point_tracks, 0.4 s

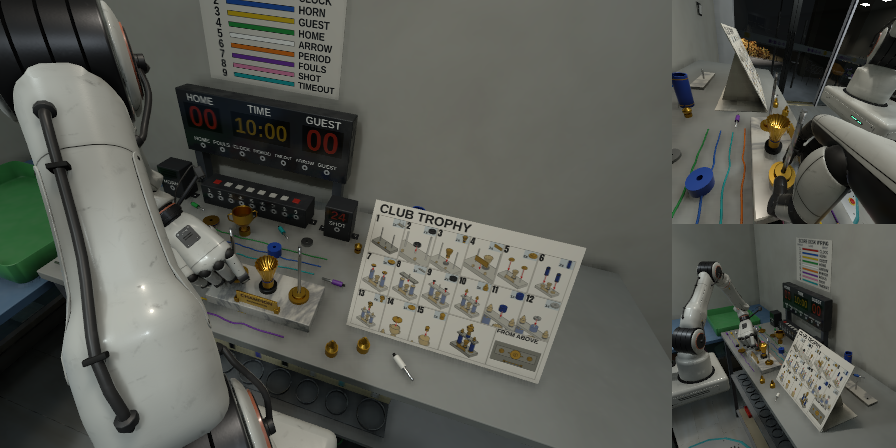R -239 119 753, 25 60 76, 68 45 -58, 12, tips 26 43 155, 25 89 157, 9 64 90, -14 61 80, -32 59 72. Base. Camera 634, 8 -78 -62
0: (209.6, 244.8, 0.662)
1: (233.9, 268.1, 0.762)
2: (240.3, 275.3, 0.744)
3: (0.026, 0.043, 0.155)
4: (0.025, 0.089, 0.157)
5: (0.009, 0.064, 0.090)
6: (-0.014, 0.061, 0.080)
7: (-0.032, 0.059, 0.072)
base: (0.000, 0.000, 0.000)

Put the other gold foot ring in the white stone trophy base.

0: (211.0, 250.9, 0.672)
1: (235.6, 274.4, 0.769)
2: (239.6, 278.9, 0.757)
3: (0.026, 0.049, 0.152)
4: (0.026, 0.083, 0.155)
6: (-0.014, 0.061, 0.079)
7: (-0.031, 0.058, 0.073)
